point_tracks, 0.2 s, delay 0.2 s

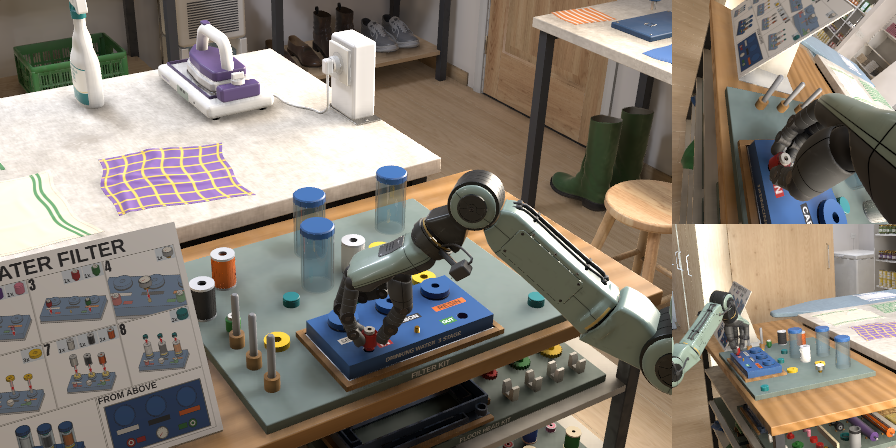R 54 161 1430, -6 87 49, -99 -12 9, 13, tips 20 42 147, 33 73 149, 10 74 149, -13 51 68. Base. Camera 927, 0 -87 -49
0: (378.2, 262.6, 1.372)
1: (382.2, 333.1, 1.429)
2: (360.3, 330.1, 1.432)
3: (0.020, 0.042, 0.147)
4: (0.033, 0.073, 0.149)
5: (0.010, 0.074, 0.149)
6: (-0.013, 0.051, 0.068)
base: (0.000, 0.000, 0.000)

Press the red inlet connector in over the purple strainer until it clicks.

0: (378.1, 269.5, 1.377)
1: (377.8, 338.8, 1.435)
2: (364.4, 337.0, 1.437)
3: (0.025, 0.082, 0.128)
4: (0.028, 0.052, 0.140)
5: (0.007, 0.053, 0.139)
6: (-0.013, 0.051, 0.067)
